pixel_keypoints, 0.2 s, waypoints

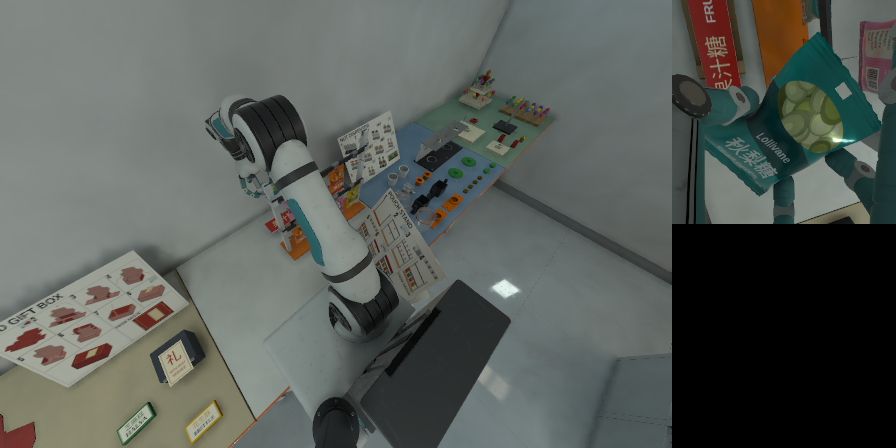R -267 -138 858, 31 62 72, -32 79 -53, 69, tips 0 -42 146, 106 -35 135, 24 34 146, -25 35 147, -106 -34 135. Base. Camera 959, 0 -57 -82

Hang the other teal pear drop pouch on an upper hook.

R422386467446419461432438477t500501500i504499497m499499500r501499500l498499498 B500500500
